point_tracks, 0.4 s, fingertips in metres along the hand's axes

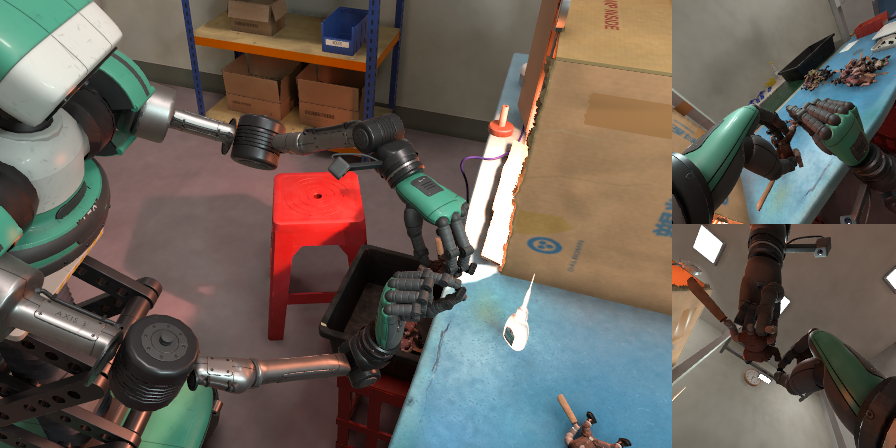R 163 92 785, 84 -19 -50, -42 -82 -40, 0, tips 15 38 124, 16 57 125, 6 45 62, -10 43 56, -22 42 51. L 152 62 844, 18 94 31, -61 -14 78, 34, tips 15 -22 124, 23 -71 125, 7 -72 125, -10 -43 56, -22 -42 51. Camera 1493, 1 -78 -63
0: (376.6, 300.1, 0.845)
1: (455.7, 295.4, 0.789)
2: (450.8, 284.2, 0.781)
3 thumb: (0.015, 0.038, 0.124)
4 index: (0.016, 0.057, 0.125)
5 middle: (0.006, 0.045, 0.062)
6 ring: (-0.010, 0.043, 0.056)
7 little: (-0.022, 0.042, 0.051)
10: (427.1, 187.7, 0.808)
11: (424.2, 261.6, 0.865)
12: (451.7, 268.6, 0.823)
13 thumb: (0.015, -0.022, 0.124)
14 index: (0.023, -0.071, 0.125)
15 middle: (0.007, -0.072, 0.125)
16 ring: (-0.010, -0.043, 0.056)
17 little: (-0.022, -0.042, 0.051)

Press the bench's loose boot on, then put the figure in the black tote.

0: (376.1, 299.9, 0.847)
1: (455.3, 294.9, 0.791)
2: (450.3, 283.5, 0.783)
3 thumb: (0.016, 0.047, 0.121)
4 index: (0.018, 0.047, 0.122)
6 ring: (-0.010, 0.044, 0.056)
7 little: (-0.021, 0.042, 0.051)
10: (427.5, 187.0, 0.808)
11: (428.2, 261.9, 0.859)
12: (448.2, 267.0, 0.829)
13 thumb: (0.016, -0.049, 0.116)
14 index: (0.022, -0.059, 0.122)
15 middle: (0.005, -0.057, 0.119)
16 ring: (-0.010, -0.042, 0.056)
